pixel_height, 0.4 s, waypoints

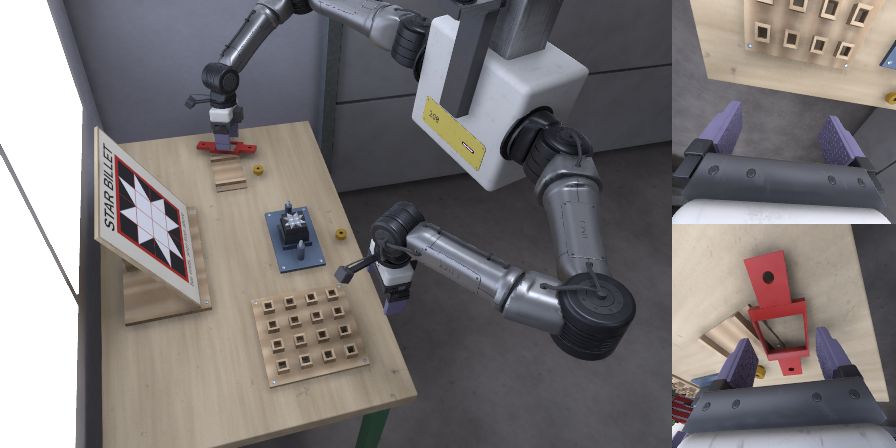R -234 995 1184, 6 97 -23, 13 22 97, 72. L 156 877 624, 0 100 0, -28 0 96, 94. Camera 1034, 5 75 66, 100 -7 0

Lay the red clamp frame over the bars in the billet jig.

R226143024501500501500 L384285158
